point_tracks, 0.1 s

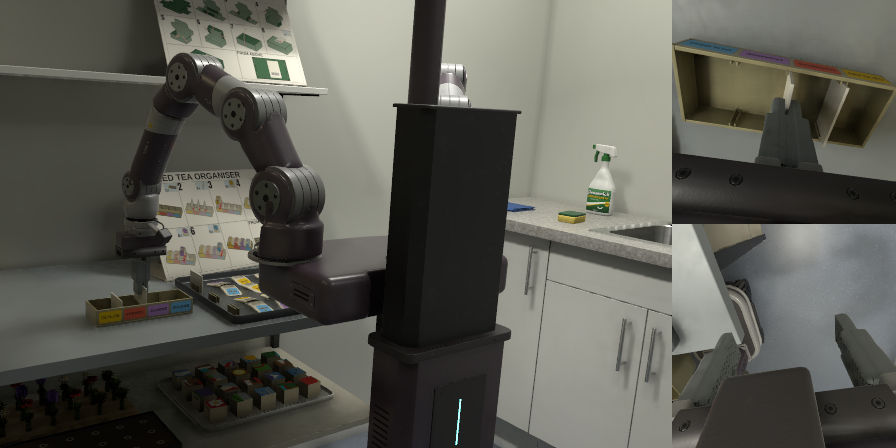R 245 91 1732, -5 98 18, 81 -6 58, 94. L -421 137 1400, -7 98 20, -81 6 -58, 2. Base. Camera 475, 5 -98 -18
0: (430.5, 212.9, 1.710)
1: (411.0, 259.1, 1.699)
2: (442.2, 255.3, 1.765)
10: (140.2, 232.1, 1.376)
11: (134.8, 286.9, 1.393)
12: (144.7, 285.7, 1.406)
base: (0.000, 0.000, 0.000)

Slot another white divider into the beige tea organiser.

0: (430.6, 212.8, 1.710)
1: (411.1, 259.1, 1.698)
2: (442.3, 255.2, 1.765)
10: (139.8, 234.3, 1.379)
11: (134.9, 289.1, 1.395)
12: (144.0, 288.0, 1.407)
